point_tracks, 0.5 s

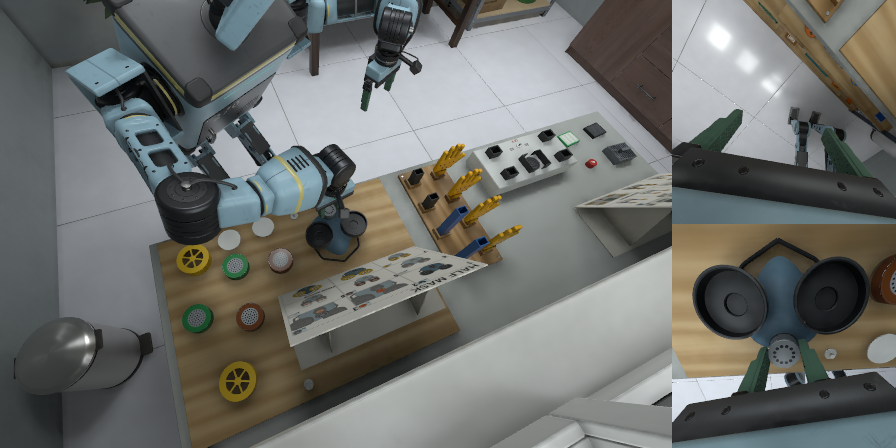R -20 -40 860, -9 43 90, -85 44 -29, 40. L 122 -387 917, -9 43 90, -64 67 -39, 110. Base. Camera 839, 8 -43 -90
0: (331.2, 185.9, 0.752)
1: (337.0, 204.4, 0.868)
2: (318.9, 213.3, 0.851)
10: (384.8, 58.8, 0.810)
11: (362.4, 106.3, 0.892)
12: (387.5, 84.7, 0.942)
base: (0.000, 0.000, 0.000)

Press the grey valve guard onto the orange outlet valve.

0: (331.3, 185.9, 0.752)
1: (339.2, 203.3, 0.870)
2: (316.7, 214.2, 0.849)
10: (384.9, 58.8, 0.810)
11: (362.5, 106.3, 0.892)
12: (387.7, 84.7, 0.942)
